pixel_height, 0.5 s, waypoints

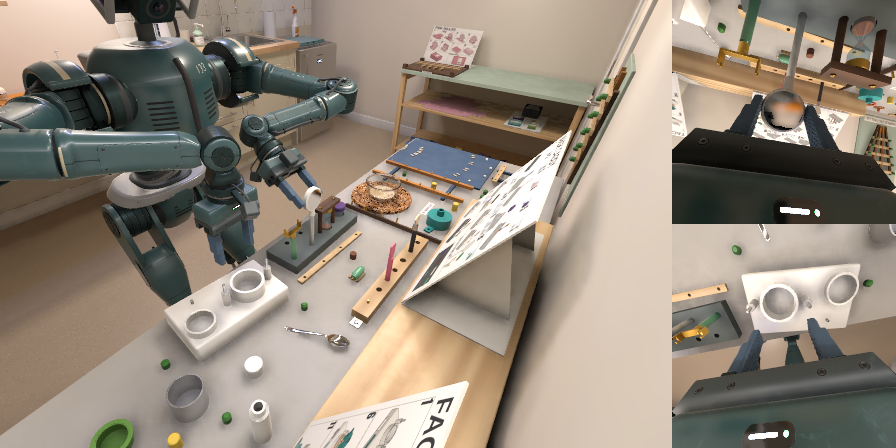R -181 446 523, 0 100 0, -57 0 -83, 63. L -48 439 709, 66 57 -48, 57 2 82, 58. Base. Camera 605, 2 59 81, 100 -4 0

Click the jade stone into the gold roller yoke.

R234247159 L308196167501500501516 B500500500
